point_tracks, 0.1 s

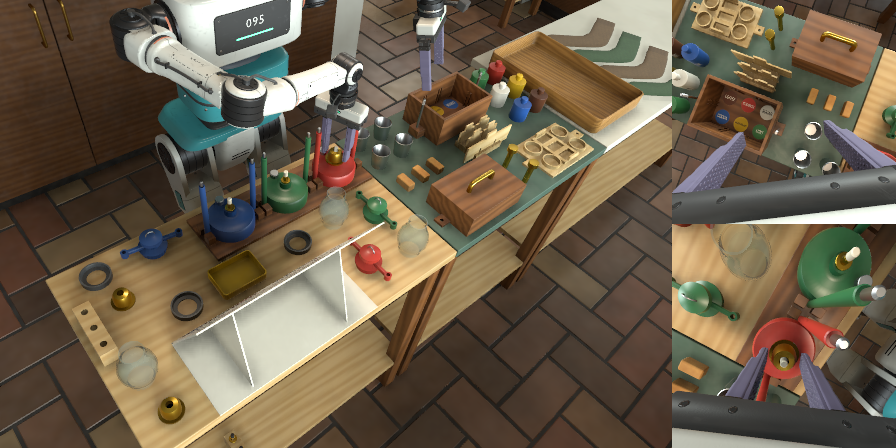R -1 -194 1458, -10 64 76, -88 -42 24, 51. L 264 -413 1479, 15 71 69, -35 69 -63, 128. Base. Camera 1059, 10 -64 -76
0: (339.4, 115.3, 1.367)
1: (346.4, 155.9, 1.450)
2: (323.1, 145.7, 1.467)
10: (430.8, 29.4, 1.395)
11: (425.1, 85.8, 1.432)
12: (438.2, 57.8, 1.525)
base: (0.000, 0.000, 0.000)

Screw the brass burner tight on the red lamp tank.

0: (339.3, 115.2, 1.367)
1: (346.6, 155.6, 1.450)
2: (322.8, 145.9, 1.466)
